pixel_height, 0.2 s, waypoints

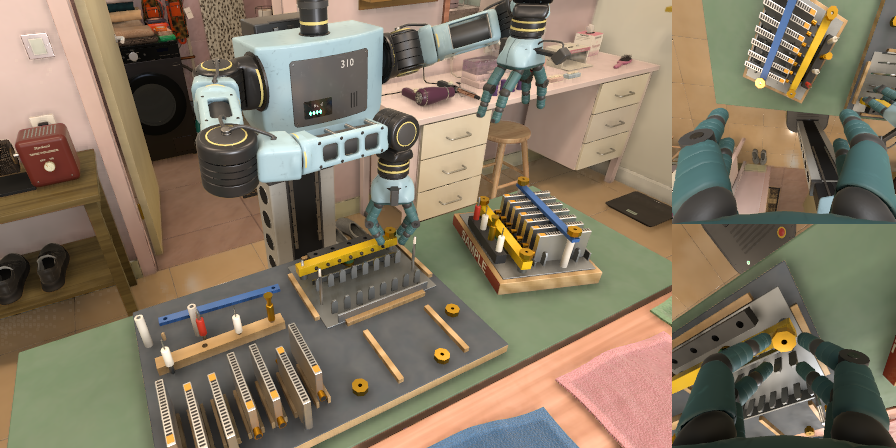R 97 533 752, 0 100 -8, 100 0 -3, 26, tips 18 -21 131, 19 22 131, -19 21 131, -19 -21 131. L 343 315 875, 0 100 0, -85 0 -53, 112, tips 19 66 131, 19 -66 131, -19 -66 131, -19 66 131. Base. Camera 607, -2 56 83, 100 3 0

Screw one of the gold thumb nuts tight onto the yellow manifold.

R391233073500486500491t500504500i500495500m500493500r500506500 L511106291500500500500
